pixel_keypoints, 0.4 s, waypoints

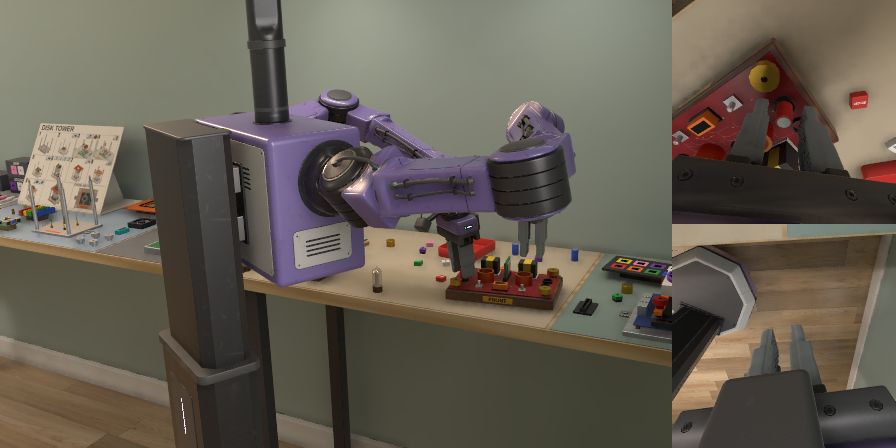R 341 43 1290, 5 96 28, 92 6 -39, 16. L 272 94 1585, 19 93 33, -37 -24 90, 31. Base. Camera 600, -5 -96 -28

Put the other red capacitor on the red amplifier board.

R695435500 L606436517605510516619518518 B500500500
